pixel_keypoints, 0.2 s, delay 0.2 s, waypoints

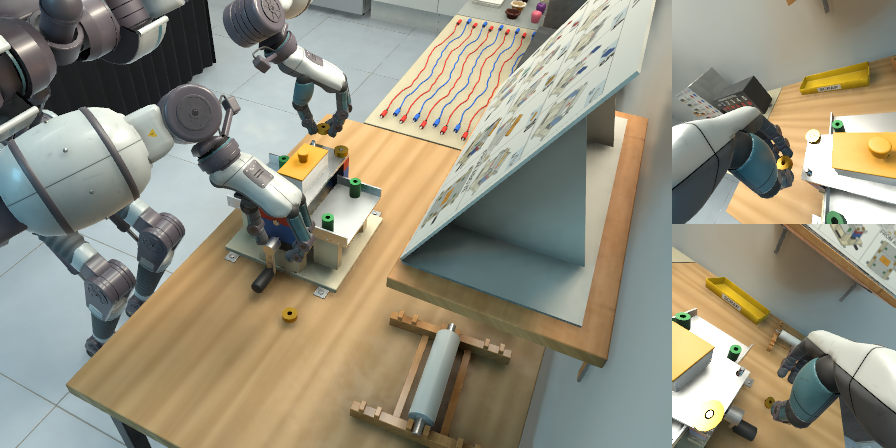R -96 29 918, 0 73 68, 90 30 -32, 41, tips 21 27 153, 34 89 154, 9 89 154. L -28 -199 1129, -1 73 69, -98 12 -14, 15, tips 21 -40 152, 34 -77 154, 9 -75 154. Base. Camera 1607, 1 -73 -68

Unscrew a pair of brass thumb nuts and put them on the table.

R433419503424493507455517498t499501500i500500500m500500500 L487284520483362520493361516t504473490i497517494m500511496 B500500500
